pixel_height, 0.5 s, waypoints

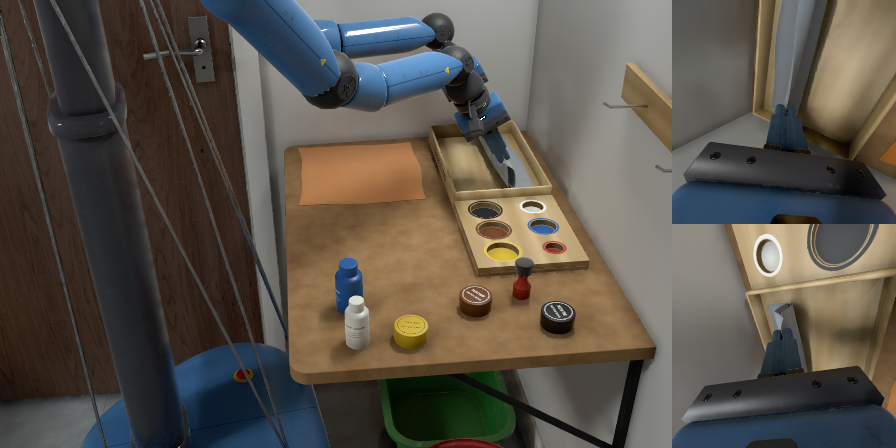R 307 773 1445, 48 88 4, -88 48 -5, 2. L 294 773 1638, 47 88 3, -88 47 -6, 3. Base. Camera 862, -2 54 84, 100 4 0

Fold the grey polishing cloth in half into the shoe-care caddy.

R475176038500500506498 L457134038499500507503 B500500500
